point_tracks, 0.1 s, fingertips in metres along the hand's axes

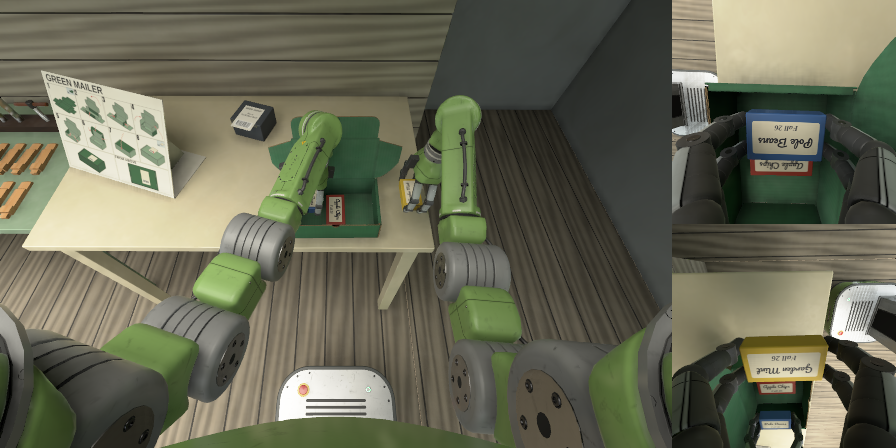R 201 -82 804, -16 50 85, 1 86 -51, 83, tips 19 -49 147, 18 49 146, -18 50 147, -18 -49 147. L -71 -75 868, -15 51 85, -1 -86 52, 79, tips 18 50 146, 18 -46 147, -18 -46 146, -18 49 146. Base. Head 0 59. Camera 1591, 0 -51 -86
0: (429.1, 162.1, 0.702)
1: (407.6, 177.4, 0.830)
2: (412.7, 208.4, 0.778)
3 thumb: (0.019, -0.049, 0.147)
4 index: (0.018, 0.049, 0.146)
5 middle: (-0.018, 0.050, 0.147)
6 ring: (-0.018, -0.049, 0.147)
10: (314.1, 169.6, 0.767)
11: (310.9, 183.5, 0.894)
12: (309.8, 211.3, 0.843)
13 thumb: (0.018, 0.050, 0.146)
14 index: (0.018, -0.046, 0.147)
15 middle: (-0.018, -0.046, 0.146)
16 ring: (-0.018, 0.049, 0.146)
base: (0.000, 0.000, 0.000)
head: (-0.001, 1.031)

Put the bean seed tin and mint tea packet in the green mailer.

0: (429.1, 162.0, 0.702)
1: (408.0, 179.4, 0.826)
2: (412.3, 206.0, 0.781)
3 thumb: (0.019, -0.034, 0.146)
4 index: (0.018, 0.025, 0.144)
5 middle: (-0.018, 0.026, 0.145)
6 ring: (-0.018, -0.025, 0.144)
10: (314.6, 178.8, 0.798)
11: (311.4, 192.8, 0.922)
12: (310.6, 216.0, 0.878)
13 thumb: (0.018, 0.033, 0.146)
14 index: (0.018, -0.023, 0.144)
15 middle: (-0.018, -0.022, 0.143)
16 ring: (-0.018, 0.024, 0.144)
